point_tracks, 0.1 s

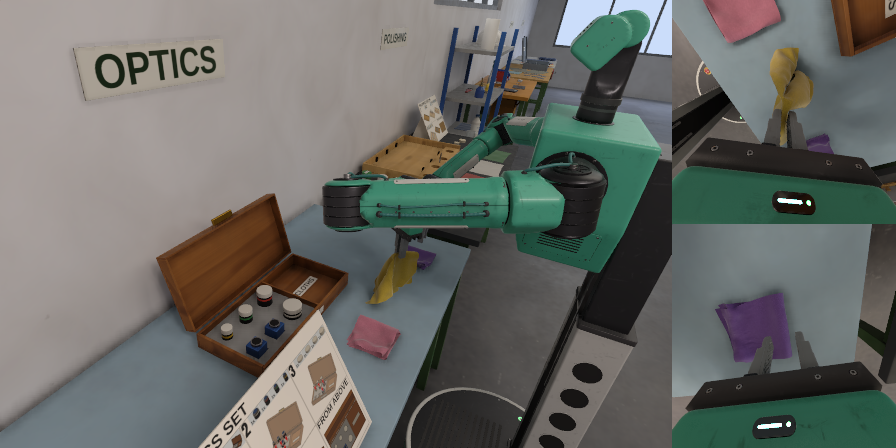R 327 49 1533, -9 89 46, 46 -37 81, 34. L 194 87 1224, -5 87 48, -48 -45 76, 10. Base. Camera 829, 6 -87 -48
0: (427.2, 207.5, 1.478)
1: (419.1, 238.9, 1.511)
2: (423.2, 233.3, 1.555)
10: (404.6, 216.7, 1.166)
11: (396.3, 249.2, 1.235)
12: (402.1, 254.1, 1.212)
base: (0.000, 0.000, 0.000)

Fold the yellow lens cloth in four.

0: (427.3, 207.5, 1.478)
1: (419.1, 238.9, 1.511)
2: (423.2, 233.3, 1.555)
10: (408.5, 219.8, 1.154)
11: (399.8, 253.0, 1.220)
12: (405.8, 257.0, 1.203)
